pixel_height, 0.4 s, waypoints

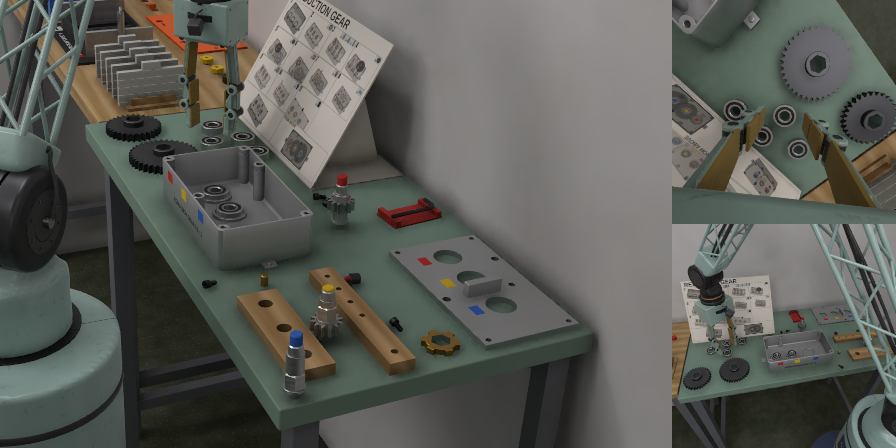R -202 805 1969, 0 100 -2, -90 1 43, 70. Base. Camera 869, 2 46 89, 100 -5 0

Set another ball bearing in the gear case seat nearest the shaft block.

R211117061502500500500 B500500500
